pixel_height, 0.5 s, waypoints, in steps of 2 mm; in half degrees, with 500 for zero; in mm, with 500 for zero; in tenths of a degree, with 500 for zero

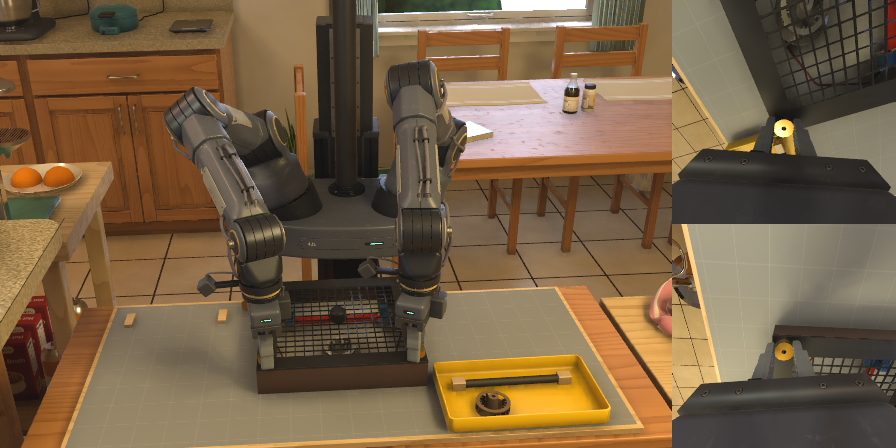R -132 763 1067, 0 100 0, -19 0 98, 25. L 123 763 1081, 0 100 0, 35 0 94, 25. Base. Camera 1592, -1 44 90, 100 2 0

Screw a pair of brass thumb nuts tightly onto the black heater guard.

R265355414500625501475 L416348414500619500475
